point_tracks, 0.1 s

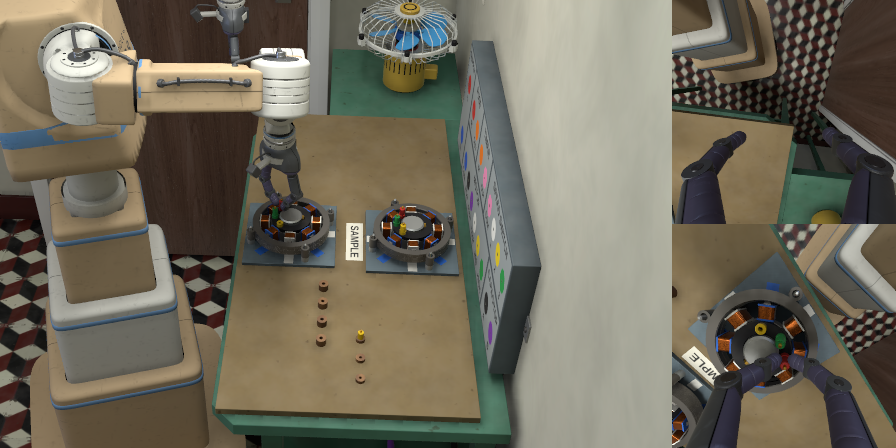R -109 -44 1769, -3 75 67, -77 -44 46, 5, tips 0 -10 146, 0 12 147. L -227 -358 1999, -3 75 66, -15 -66 74, 89, tips 0 53 146, 0 -52 147. Base. Camera 2049, 3 -75 -66
0: (278.9, 152.1, 1.689)
1: (284.5, 203.4, 1.763)
2: (274.9, 197.9, 1.775)
3: (0.000, -0.010, 0.146)
4: (0.000, 0.012, 0.147)
10: (230.8, 13.9, 1.920)
11: (231.8, 49.9, 2.039)
12: (235.2, 75.6, 1.959)
13: (0.000, 0.053, 0.146)
14: (0.000, -0.052, 0.147)
base: (0.000, 0.000, 0.000)

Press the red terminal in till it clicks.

0: (278.7, 151.6, 1.689)
1: (283.4, 202.3, 1.764)
2: (275.9, 198.0, 1.773)
3: (0.000, -0.005, 0.143)
4: (0.000, 0.002, 0.143)
10: (230.7, 13.9, 1.920)
11: (231.7, 49.9, 2.039)
12: (235.1, 75.5, 1.959)
13: (0.000, 0.054, 0.146)
